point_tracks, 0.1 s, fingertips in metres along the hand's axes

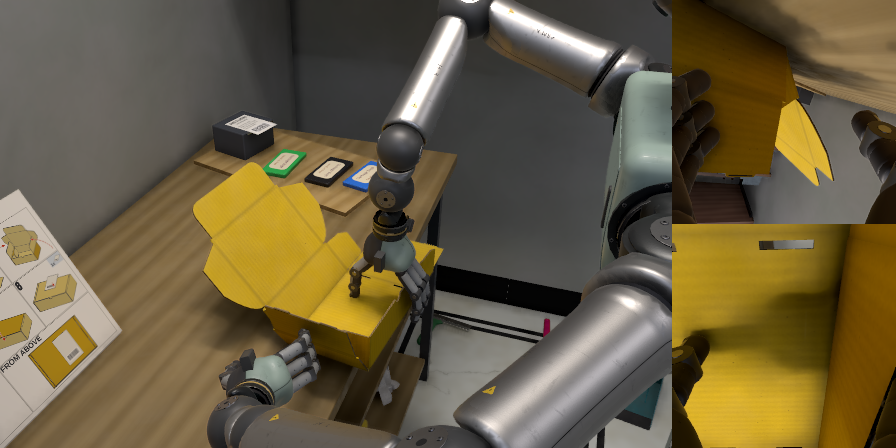R 95 139 1234, 1 84 54, 91 21 -35, 108, tips 0 -65 145, 23 62 147, 0 61 146, -23 61 147. L -99 208 1030, 7 -16 98, -96 27 11, 100, tips 0 60 145, 23 -58 147, 0 -58 147, -23 -56 147. Base. Camera 799, -2 -84 -54
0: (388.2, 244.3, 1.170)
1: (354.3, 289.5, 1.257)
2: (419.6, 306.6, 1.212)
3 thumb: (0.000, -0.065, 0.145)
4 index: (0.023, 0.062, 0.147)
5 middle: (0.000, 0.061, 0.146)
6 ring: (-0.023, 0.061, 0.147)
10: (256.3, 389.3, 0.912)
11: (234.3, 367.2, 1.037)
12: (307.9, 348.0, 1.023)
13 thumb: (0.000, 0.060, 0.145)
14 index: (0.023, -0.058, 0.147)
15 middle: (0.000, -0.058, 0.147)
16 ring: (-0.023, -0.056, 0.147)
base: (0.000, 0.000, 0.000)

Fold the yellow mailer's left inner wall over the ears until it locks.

0: (388.3, 246.7, 1.174)
1: (360.3, 294.0, 1.257)
2: (417.7, 307.2, 1.217)
3 thumb: (0.000, -0.051, 0.147)
4 index: (0.023, 0.061, 0.147)
10: (237.4, 369.4, 0.940)
11: (231.7, 348.6, 1.071)
12: (300.1, 332.4, 1.039)
13 thumb: (0.000, 0.059, 0.145)
14 index: (0.023, -0.057, 0.147)
16 ring: (-0.023, -0.058, 0.147)
